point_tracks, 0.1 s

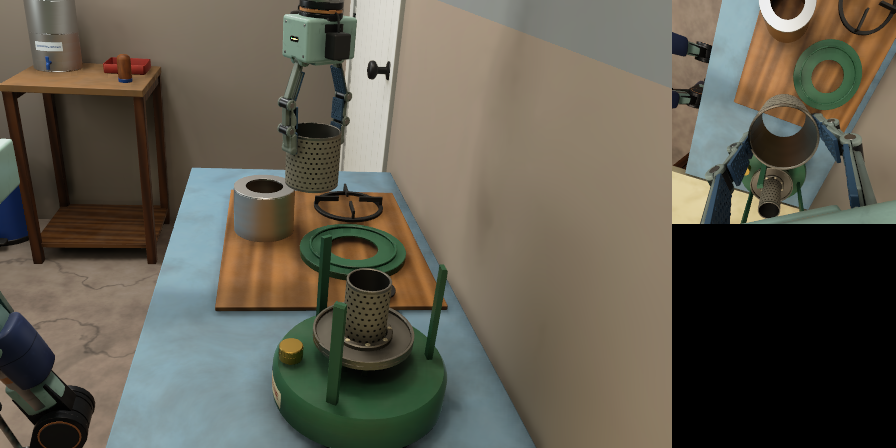R -34 -138 919, -7 90 44, 74 -25 63, 85. Base. Camera 568, 7 -90 -44
0: (317.5, 58.5, 0.867)
1: (287.1, 141.1, 0.886)
2: (337.6, 130.8, 0.952)
base: (0.000, 0.000, 0.000)

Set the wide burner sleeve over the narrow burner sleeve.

0: (329.5, 61.8, 0.818)
1: (299.7, 148.6, 0.840)
2: (347.6, 138.2, 0.900)
